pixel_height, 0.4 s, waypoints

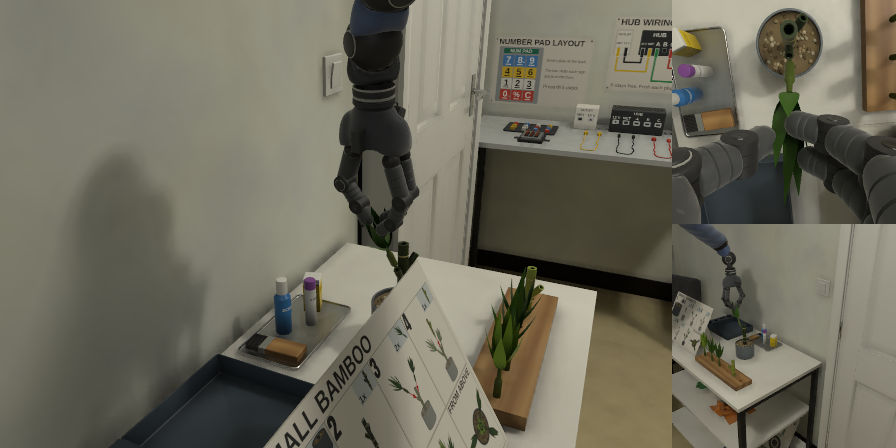R 58 328 811, 3 99 10, 81 3 -58, 11, tips 0 -17 176, 15 10 175, -15 22 178. Base. Camera 613, 0 39 92, 100 1 0

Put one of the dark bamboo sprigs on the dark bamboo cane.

R374217282501500500489t500518493i500492496m500479492
